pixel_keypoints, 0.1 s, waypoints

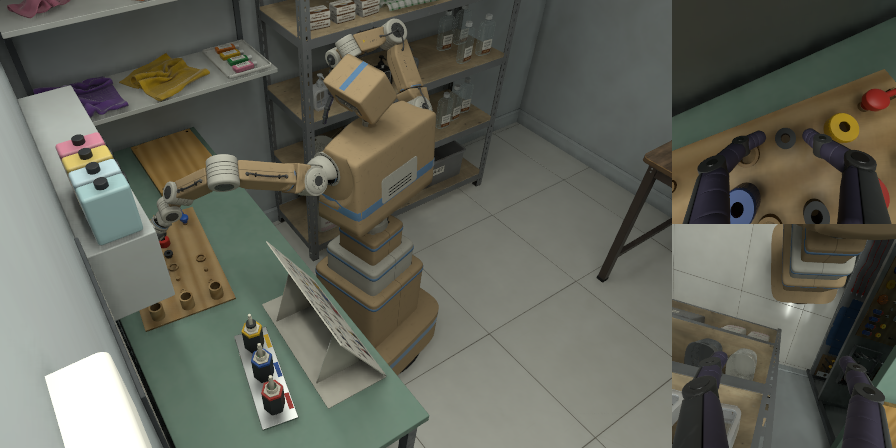R 7 -432 2177, 1 73 68, -68 50 -53, 126, tips 0 -74 146, 0 74 147. L -657 106 1866, -58 64 50, -12 -67 73, 42, tips 0 30 146, 0 -29 146. Base. Camera 1400, -1 -73 -68

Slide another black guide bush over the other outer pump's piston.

R501292500513323500488345500i500500500 L320516505305541503303558507t500500500i500500500 B500500500
